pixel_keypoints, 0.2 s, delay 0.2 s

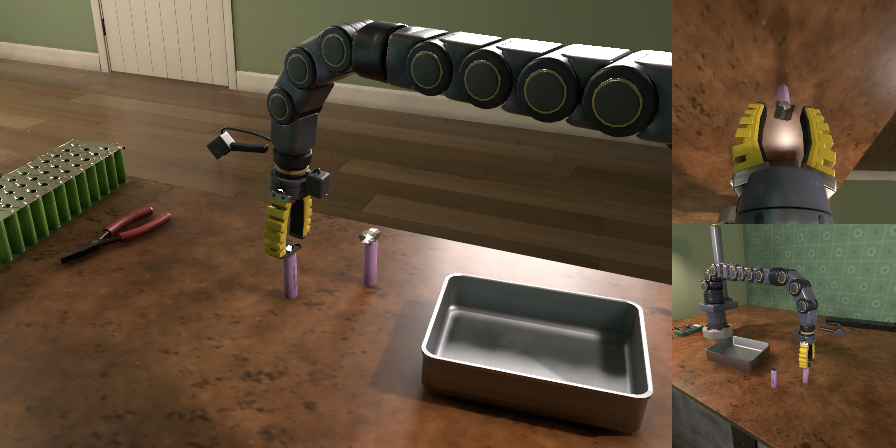R -60 13 849, -8 86 50, 43 -42 80, 39. Camera 486, 0 -89 -45

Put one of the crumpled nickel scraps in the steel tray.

R456397506440541509463513503
